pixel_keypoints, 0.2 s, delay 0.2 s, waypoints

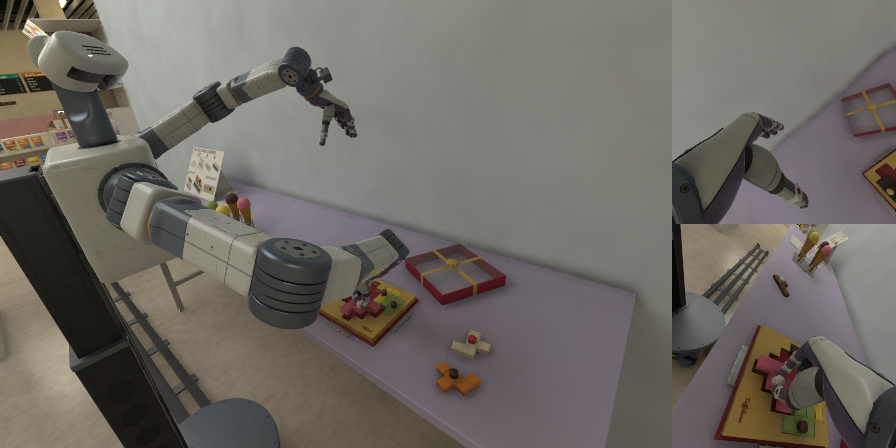R 63 204 850, 11 90 43, -56 -30 77, 5, tips 15 32 124, 16 59 126, 7 45 62, -11 43 56, -22 42 51. L 7 -253 938, 11 90 43, -77 35 -53, 96, tips 15 12 123, 21 -106 124, 4 -106 125, -13 -107 122, -28 -104 102. Base. Camera 622, -11 -90 -43

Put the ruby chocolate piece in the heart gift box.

R520566510526625514522619507t502513496i502487495m500499501r501500500l500500500 L497304500t500500500 B500500500
